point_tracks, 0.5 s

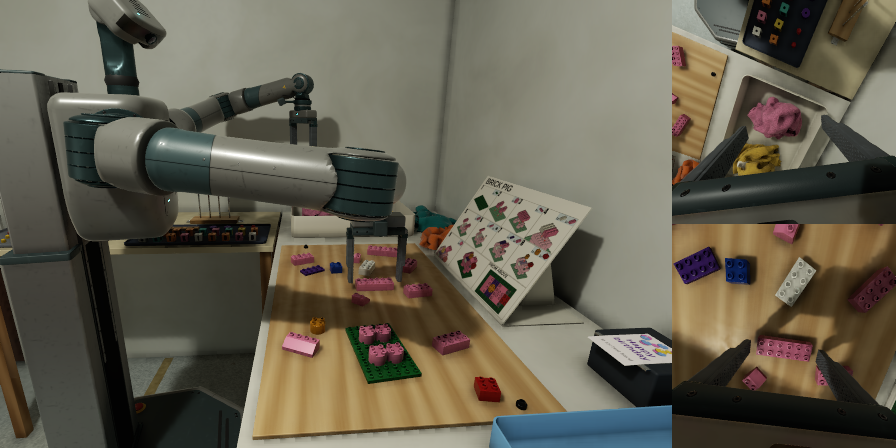R 99 135 928, -2 96 27, 100 -1 10, 114. L -128 -270 1410, -1 96 28, -59 -23 77, 128. Base. Camera 429, 2 -96 -28
0: (375.9, 230.9, 0.895)
1: (347.8, 276.3, 0.922)
2: (399.4, 274.9, 0.935)
10: (301.8, 121.9, 1.377)
11: (292.7, 152.3, 1.468)
12: (312.4, 155.4, 1.353)
base: (0.000, 0.000, 0.000)

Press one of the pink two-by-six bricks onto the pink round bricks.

0: (375.7, 235.9, 0.898)
1: (354.7, 280.7, 0.927)
2: (392.1, 279.6, 0.937)
